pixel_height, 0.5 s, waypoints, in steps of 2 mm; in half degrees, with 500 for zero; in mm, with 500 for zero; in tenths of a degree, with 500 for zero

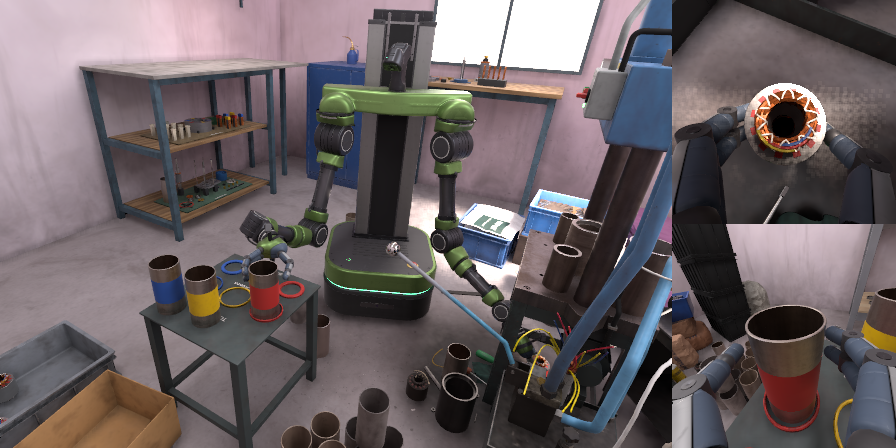R -168 600 876, 0 17 -99, -100 0 0, 90, tips 0 -54 146, 12 53 147, -12 53 147. L 777 1070 1029, 60 79 -10, -17 1 -99, 61, tips 0 40 145, 12 -39 147, -12 -38 147. Base. Camera 1119, 2 45 89, 100 -4 0

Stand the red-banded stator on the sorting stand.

R253253269493496492490t500509500i500492500m500492500 L521346068517526491485t500463488i500530493m500530493 B500500500
